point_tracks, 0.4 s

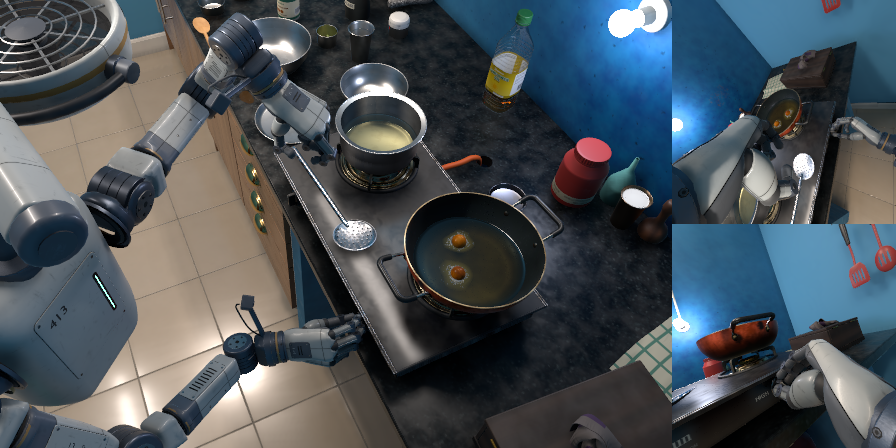R 32 184 1107, 75 -31 58, 64 14 -75, 6, tips 14 38 125, 20 59 123, 4 59 125, -11 55 120, -18 34 84. L -53 -105 948, -1 60 80, -94 -28 20, 14, tips 18 -26 106, 17 -68 107, 6 -43 74, -10 -40 66, -21 -39 60. Camera 1049, 1 -60 -80
0: (302.9, 345.1, 1.037)
1: (347.1, 316.5, 1.117)
2: (356.0, 320.1, 1.097)
3: (0.014, 0.038, 0.125)
4: (0.020, 0.059, 0.123)
5: (0.004, 0.059, 0.125)
6: (-0.011, 0.055, 0.120)
7: (-0.018, 0.034, 0.084)
10: (300.2, 104.4, 0.852)
11: (293.4, 157.1, 0.951)
12: (312.6, 162.6, 0.944)
13: (0.018, -0.026, 0.106)
14: (0.017, -0.068, 0.107)
15: (0.006, -0.043, 0.074)
16: (-0.010, -0.040, 0.066)
17: (-0.021, -0.039, 0.060)

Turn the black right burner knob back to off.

0: (308.8, 356.1, 1.040)
1: (350.1, 317.5, 1.112)
2: (357.6, 323.8, 1.102)
3: (0.013, 0.054, 0.119)
4: (0.021, 0.073, 0.126)
5: (0.004, 0.054, 0.123)
6: (-0.010, 0.043, 0.115)
10: (301.0, 104.6, 0.853)
11: (293.9, 157.3, 0.952)
12: (313.2, 162.8, 0.945)
15: (0.006, -0.043, 0.075)
17: (-0.021, -0.038, 0.060)
